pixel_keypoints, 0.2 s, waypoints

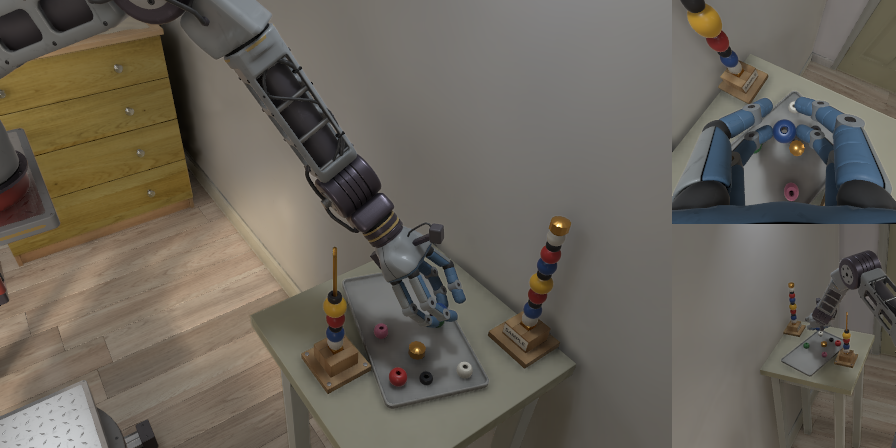R 174 133 868, 62 76 19, -47 55 -70, 24, tips 18 -20 146, 18 20 146, -18 21 147, -18 -21 147. Camera 761, 0 -78 -62

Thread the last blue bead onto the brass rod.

R548504458600577465590607459t500500500i500500501m500496499r500504499
